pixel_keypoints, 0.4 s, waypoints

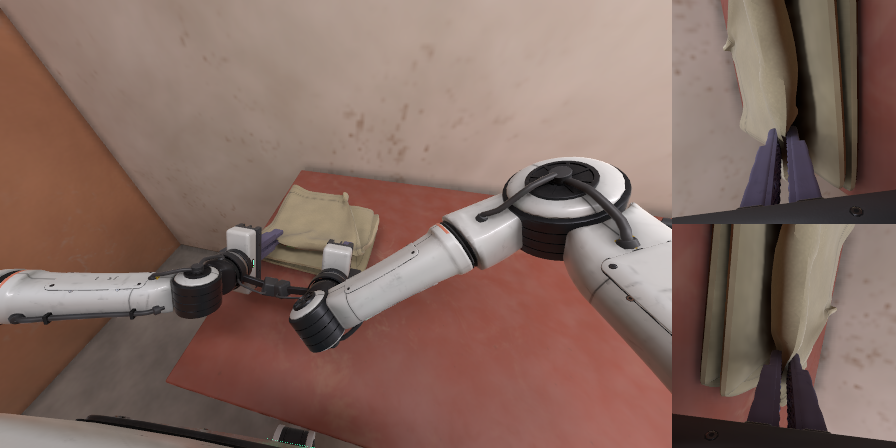R 28 61 548, 20 -27 94, 11 -95 -29, 7. L -152 31 578, 20 -27 94, -11 95 29, 8. Base. Head 8 45. Camera 1297, 0 -71 -71

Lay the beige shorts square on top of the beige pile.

R499584495509550493510539496 L413557496438531494439520497 B500500500 E500500
